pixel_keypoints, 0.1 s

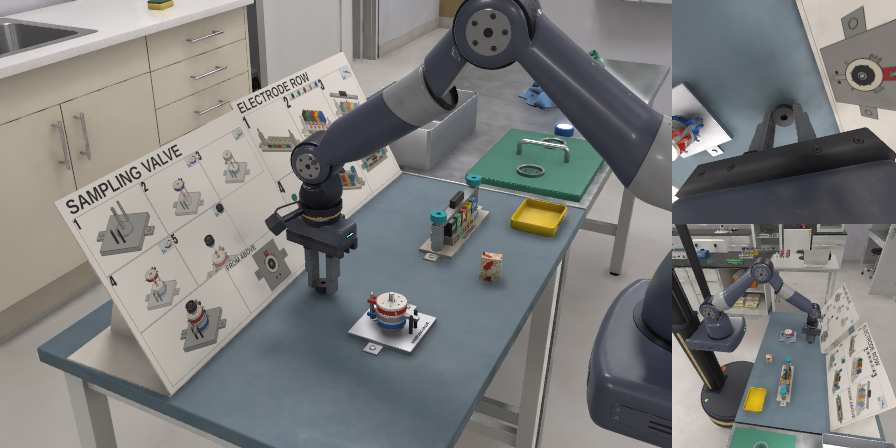R -22 97 1220, 2 89 46, -80 -26 54, 28. Base. Camera 666, -2 -89 -46

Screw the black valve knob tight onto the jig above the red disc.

R484486498494586501478577496 B500500500
